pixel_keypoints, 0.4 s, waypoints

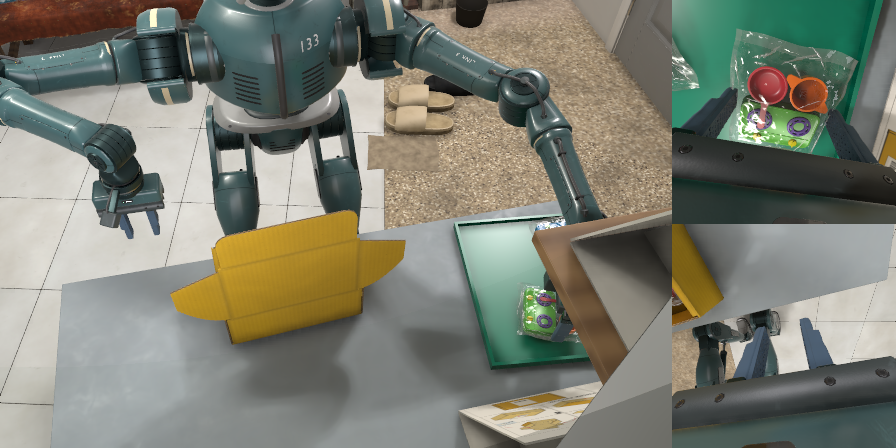R -355 9 1172, 0 62 79, -98 15 -11, 37. L 410 159 1181, 0 62 78, -17 77 -61, 101. Base. Camera 1824, -1 -62 -79

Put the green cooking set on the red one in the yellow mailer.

R290441500 L710523482688620486698546481 B500500500
